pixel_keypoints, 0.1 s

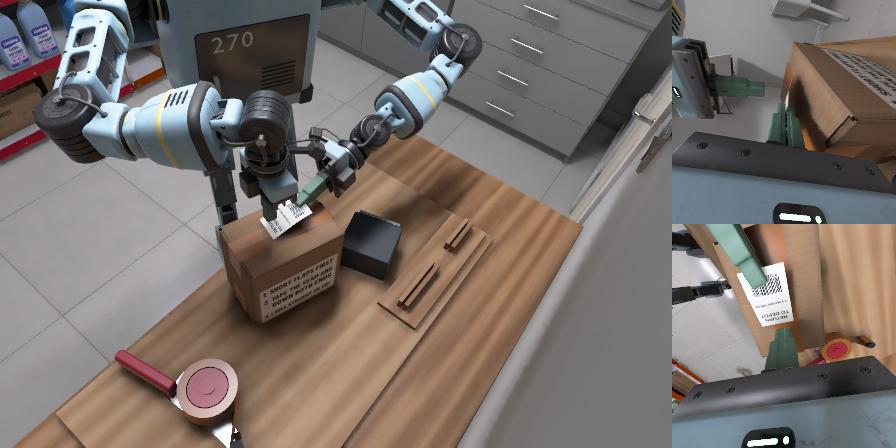R -120 -20 858, -8 62 78, 56 67 -48, 0. L -68 -43 920, -66 68 -31, 12 51 85, 0. Base. Camera 938, 8 -62 -78

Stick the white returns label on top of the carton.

R432412503432478503437489503 L507412505467476508465465503 B500500500
